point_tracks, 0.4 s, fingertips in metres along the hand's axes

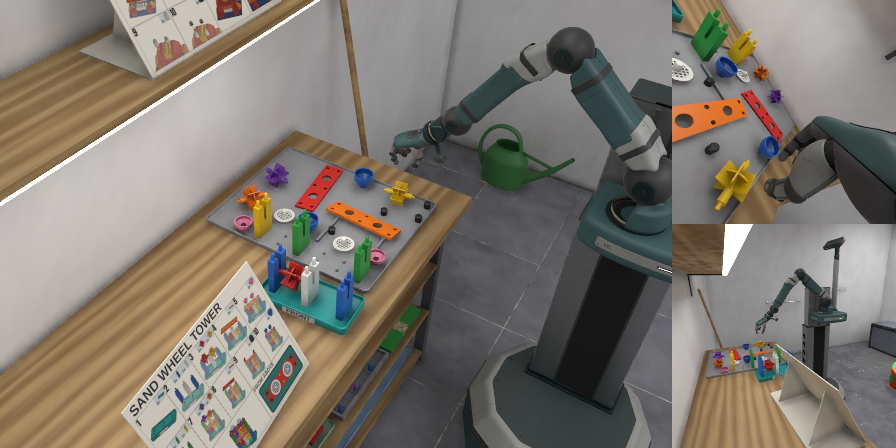R 189 -169 2001, -4 58 81, -92 -34 19, 18, tips 15 23 125, 15 69 126, 6 44 74. Base. Camera 1332, 3 -75 -66
0: (408.4, 133.0, 1.903)
1: (409.3, 164.5, 1.998)
2: (396.5, 160.1, 2.005)
3 thumb: (0.015, 0.023, 0.125)
4 index: (0.015, 0.069, 0.126)
5 middle: (0.006, 0.044, 0.074)
base: (0.000, 0.000, 0.000)

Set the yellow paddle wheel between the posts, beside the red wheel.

0: (406.2, 147.4, 1.935)
1: (405.4, 177.1, 2.031)
2: (395.9, 173.8, 2.036)
3 thumb: (0.016, 0.031, 0.123)
4 index: (0.016, 0.059, 0.124)
